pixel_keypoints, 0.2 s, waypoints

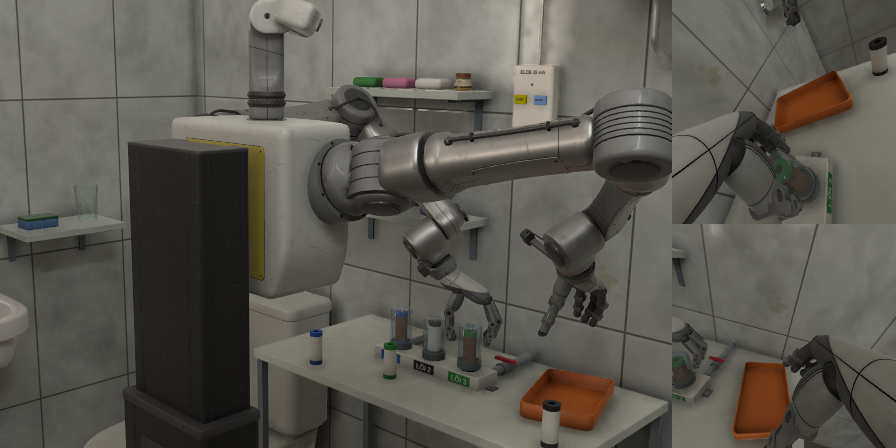R 420 179 1543, -22 85 49, 79 -14 60, 104, tips 9 -10 133, 25 112 135, 7 113 135, -11 113 131. L 289 242 1791, -2 98 20, -99 -4 13, 57, tips 13 -14 134, 25 -87 136, 6 -87 135, -11 -87 132. Base. Camera 1458, 1 -98 -19

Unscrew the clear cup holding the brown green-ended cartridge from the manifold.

R747564498703654499744633499t500500500 L636584501618658511649670490t500500500i500500500m500500499r500501500 B500500500
